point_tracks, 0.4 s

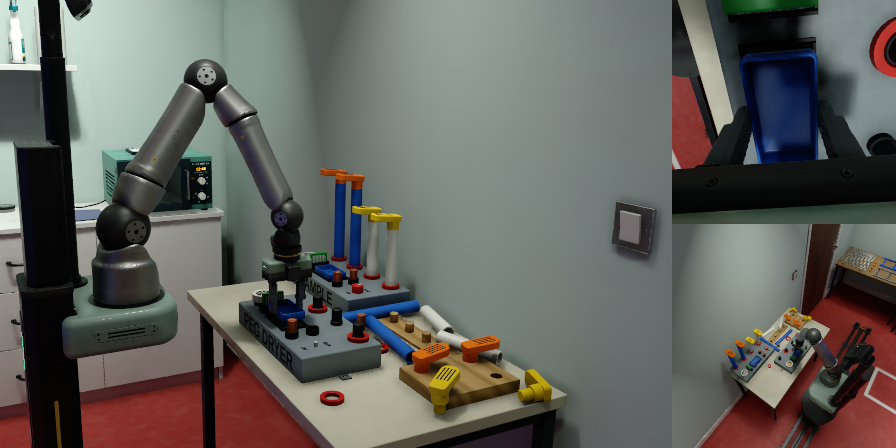R -119 199 1659, -2 97 22, 89 -9 45, 55. Base. Camera 662, 2 -98 -22
0: (286.0, 257.5, 1.632)
1: (271.3, 307.7, 1.642)
2: (300.0, 303.4, 1.676)
base: (0.000, 0.000, 0.000)

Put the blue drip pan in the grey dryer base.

0: (285.4, 262.6, 1.635)
1: (271.4, 312.6, 1.645)
2: (298.6, 308.3, 1.678)
